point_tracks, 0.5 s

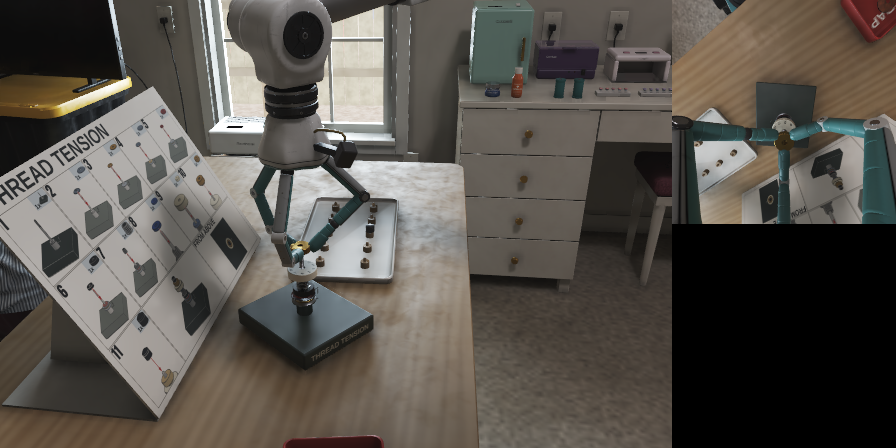R -42 55 785, 3 89 45, -96 16 -24, 18, tips 0 -14 167, 13 7 166, -14 8 167. Base. Camera 494, -3 -89 -45
0: (295.9, 178.8, 0.731)
1: (316.3, 263.6, 0.790)
2: (287.3, 268.8, 0.780)
3: (0.000, -0.014, 0.167)
4: (0.013, 0.007, 0.166)
5: (-0.014, 0.008, 0.167)
base: (0.000, 0.000, 0.000)

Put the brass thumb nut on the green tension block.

0: (296.1, 182.1, 0.733)
1: (311.0, 267.5, 0.790)
2: (293.1, 270.7, 0.784)
3: (0.000, -0.008, 0.163)
4: (0.002, 0.003, 0.161)
5: (-0.002, 0.002, 0.160)
